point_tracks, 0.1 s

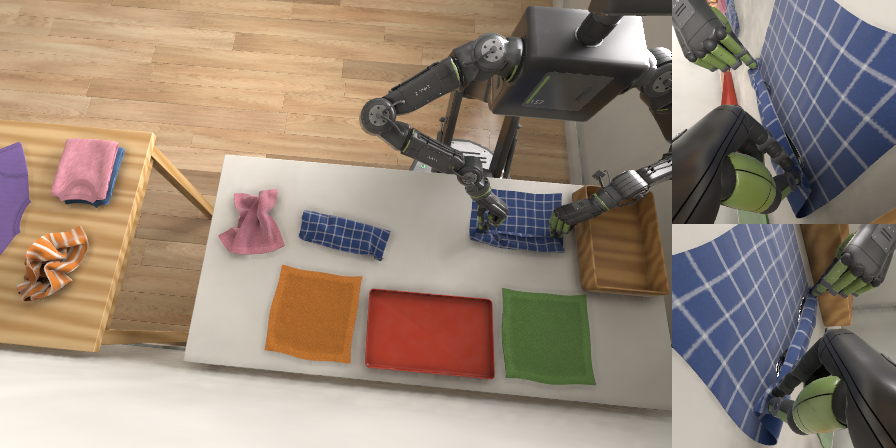R 461 8 1143, -6 79 62, 100 10 -3, 0, tips 15 39 125, 17 52 126, 6 45 62, -10 43 56, -22 42 51. L 678 31 1135, -6 80 60, 99 10 -4, 0, tips 16 -42 123, 17 -56 125, 7 -45 63, -10 -43 56, -22 -42 51. Base. Camera 1125, 0 -29 -96
0: (496.7, 193.3, 1.069)
1: (480.8, 225.4, 1.143)
2: (487.3, 226.1, 1.143)
3: (0.015, 0.039, 0.125)
4: (0.017, 0.052, 0.126)
5: (0.006, 0.045, 0.062)
6: (-0.010, 0.043, 0.056)
7: (-0.022, 0.042, 0.051)
10: (573.4, 200.7, 1.063)
11: (559.4, 233.5, 1.135)
12: (552.8, 232.9, 1.135)
13: (0.016, -0.042, 0.123)
14: (0.017, -0.056, 0.125)
15: (0.007, -0.045, 0.063)
16: (-0.010, -0.043, 0.056)
17: (-0.022, -0.042, 0.051)
base: (0.000, 0.000, 0.000)

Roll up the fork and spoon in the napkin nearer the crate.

0: (496.4, 193.2, 1.071)
1: (480.7, 225.5, 1.144)
2: (487.2, 226.1, 1.144)
3: (0.019, 0.073, 0.108)
4: (0.023, 0.018, 0.107)
5: (0.006, 0.045, 0.063)
6: (-0.011, 0.042, 0.056)
7: (-0.021, 0.041, 0.051)
10: (572.9, 200.2, 1.065)
11: (559.1, 233.3, 1.136)
12: (552.5, 232.6, 1.137)
13: (0.019, -0.067, 0.110)
14: (0.022, -0.028, 0.110)
17: (-0.022, -0.042, 0.050)
